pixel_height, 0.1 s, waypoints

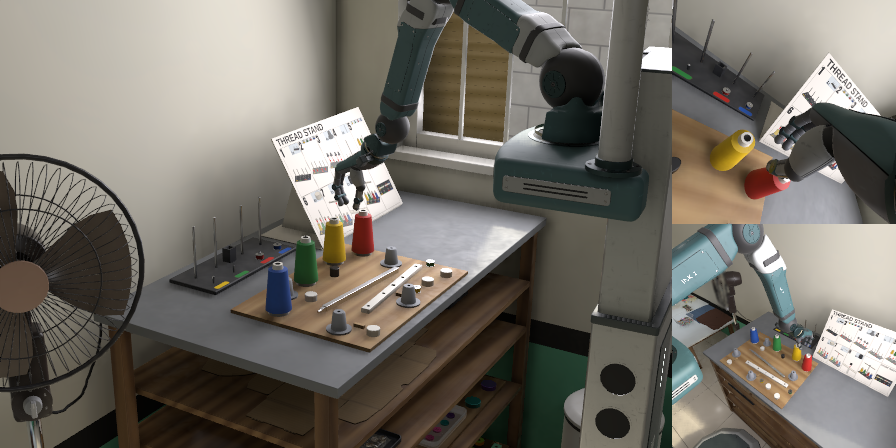R 33 696 2080, -1 100 5, -69 -4 72, 26, tips 15 26 125, 24 67 126, 6 67 125. Base. Camera 846, 0 34 94, 100 0 0

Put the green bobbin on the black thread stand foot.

R392204152498516501499t500499500i500500500m500501500 B500500500
